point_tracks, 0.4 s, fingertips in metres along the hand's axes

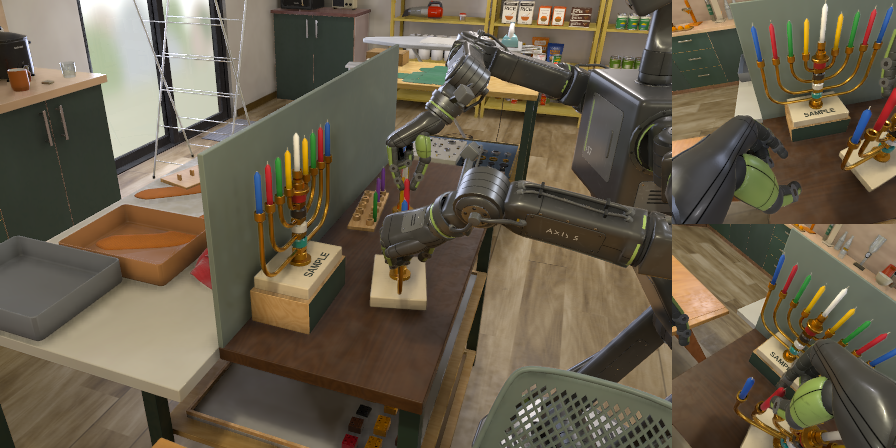R 133 -76 1089, -1 97 25, -100 -2 6, 1, tips 15 34 124, 16 56 125, 7 45 62, -10 43 56, -22 42 51. L 119 49 955, 12 55 82, 97 10 -21, 20, tips 15 -23 124, 15 -71 126, 7 -43 74, -10 -40 66, -22 -39 60. Base. Camera 1542, 0 -89 -45
0: (407.7, 118.5, 1.059)
1: (410.8, 182.8, 1.089)
2: (399.6, 182.6, 1.090)
3 thumb: (0.015, 0.034, 0.124)
4 index: (0.016, 0.056, 0.125)
5 middle: (0.007, 0.045, 0.062)
6 ring: (-0.010, 0.043, 0.056)
7 little: (-0.022, 0.042, 0.051)
10: (405.2, 211.6, 0.856)
11: (418.4, 254.1, 0.950)
12: (394.7, 251.3, 0.959)
13 thumb: (0.015, -0.023, 0.124)
14 index: (0.015, -0.071, 0.126)
15 middle: (0.007, -0.043, 0.074)
16 ring: (-0.010, -0.040, 0.066)
17 little: (-0.022, -0.039, 0.060)
base: (0.000, 0.000, 0.000)

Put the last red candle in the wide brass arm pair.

0: (408.5, 124.5, 1.063)
1: (409.7, 188.4, 1.093)
2: (399.2, 188.0, 1.094)
3 thumb: (0.017, 0.044, 0.121)
4 index: (0.018, 0.046, 0.122)
6 ring: (-0.010, 0.042, 0.056)
10: (405.3, 211.6, 0.856)
11: (418.4, 254.1, 0.950)
12: (394.8, 251.4, 0.959)
14 index: (0.015, -0.071, 0.125)
15 middle: (0.007, -0.044, 0.074)
16 ring: (-0.010, -0.040, 0.065)
17 little: (-0.021, -0.039, 0.060)
